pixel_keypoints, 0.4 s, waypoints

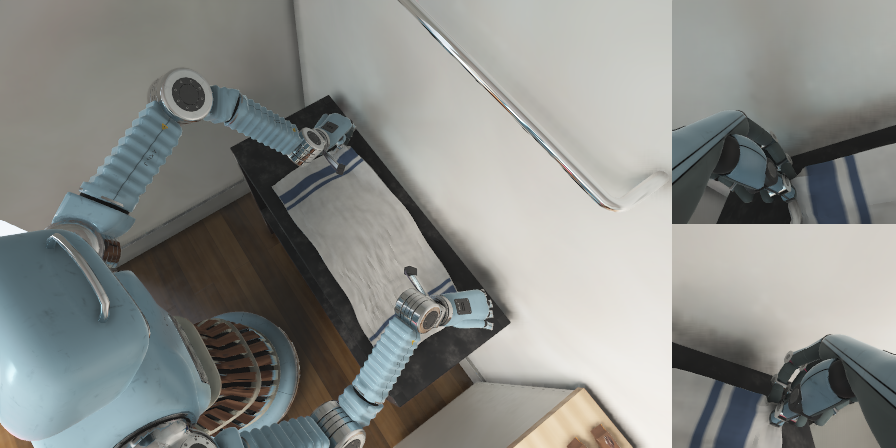R 316 202 951, -1 35 94, 99 -12 6, 0, tips 16 78 127, 26 94 127, 6 94 127, -11 90 122, -28 93 107. L 19 -235 1114, -1 36 93, -49 81 -31, 0, tips 14 -80 126, 22 -94 128, 6 -93 128, -11 -90 122, -28 -92 107. Camera 1015, 0 -35 -94

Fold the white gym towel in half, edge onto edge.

R643609480621623482629620482t503523490i496487496m500493498r500500500l500500500 L504337483501380485504372484t505476489i499516494m500511496r500500500l500500500
